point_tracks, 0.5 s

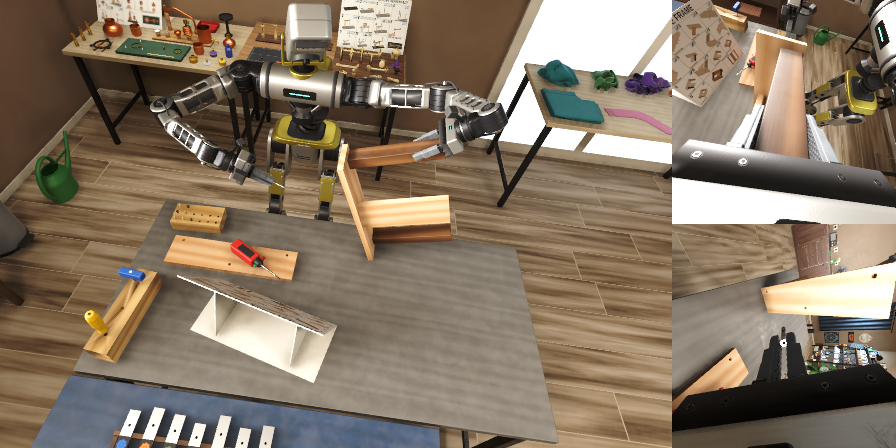R -217 -143 1239, 87 40 29, 47 -51 -73, 9. L 234 -213 1074, -80 28 53, 14 -77 62, 52. Base. Camera 1921, 8 -62 -78
0: (234.2, 163.5, 1.205)
1: (267.4, 182.1, 1.250)
2: (270.3, 177.0, 1.229)
10: (458.1, 131.0, 1.010)
11: (417.2, 140.2, 1.096)
12: (417.0, 156.6, 1.052)
base: (0.000, 0.000, 0.000)

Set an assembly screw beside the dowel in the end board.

0: (254.0, 162.8, 1.212)
1: (290.5, 172.2, 1.221)
2: (290.8, 167.7, 1.205)
10: (458.5, 130.3, 1.009)
11: (417.4, 140.6, 1.091)
12: (417.3, 154.6, 1.053)
